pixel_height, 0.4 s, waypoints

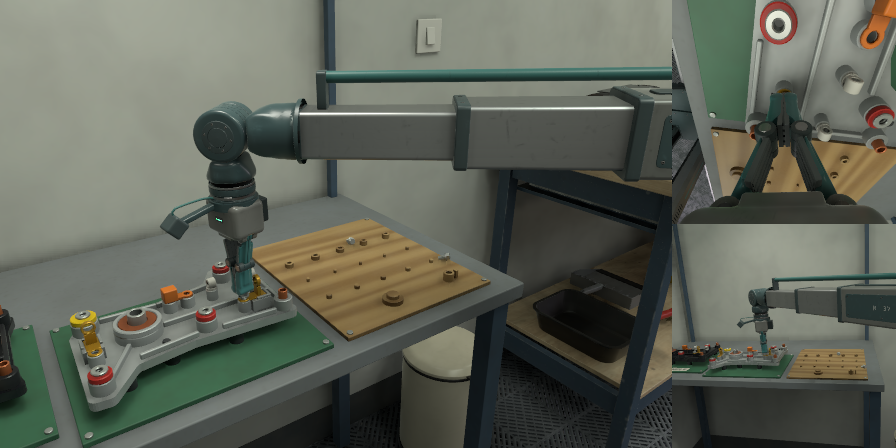R -145 384 698, 1 100 0, -70 0 71, 0. Base. Camera 464, -1 38 92, 100 1 0

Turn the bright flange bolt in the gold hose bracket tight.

R241285077500576500500 B499500500
